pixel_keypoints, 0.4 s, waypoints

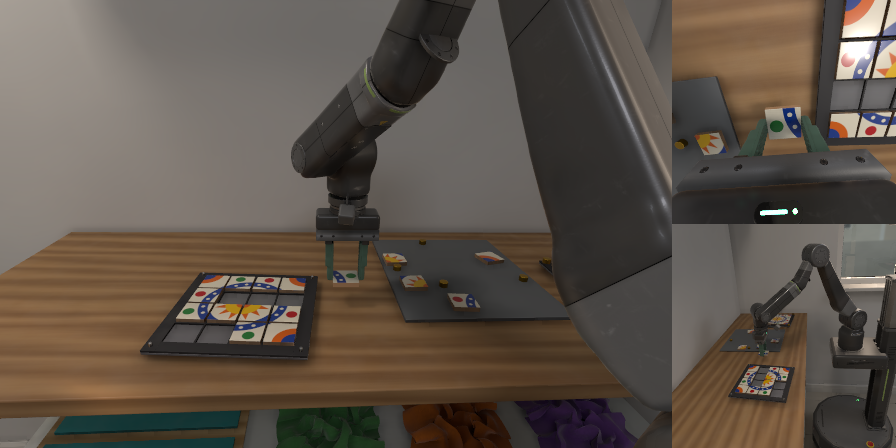R 18 91 695, -2 94 34, -100 -1 -4, 47. Base. Camera 387, 3 -94 -34

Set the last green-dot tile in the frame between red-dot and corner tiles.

R458491471475584471444583474
